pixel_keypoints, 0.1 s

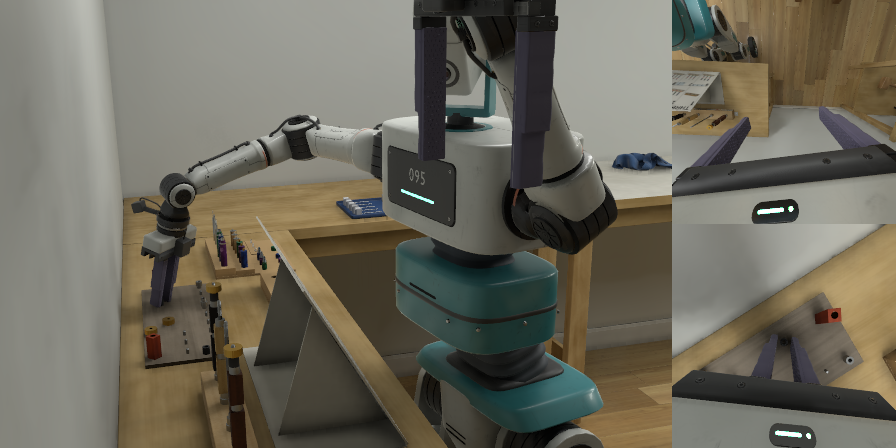R -387 164 1730, -22 90 37, 44 -25 86, 25. L 119 -56 669, 2 96 26, 42 23 -88, 128. Base. Camera 635, -2 -96 -27

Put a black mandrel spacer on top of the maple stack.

R333537500323611506328606494 B500500500
